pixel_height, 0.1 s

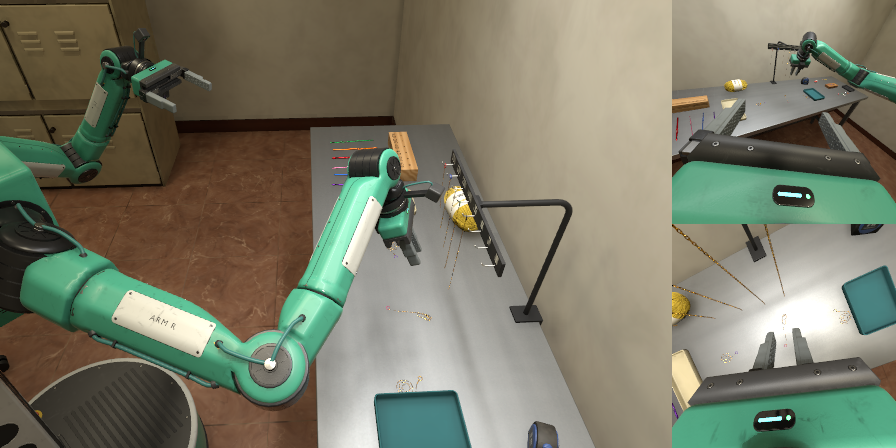R 156 662 661, 43 90 -8, -19 0 -98, 25. L -337 509 1018, 86 17 -48, -49 1 -87, 110. Camera 865, 0 66 75, 100 0 0

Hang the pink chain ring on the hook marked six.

R405265155503513513500 L188095355500500500500
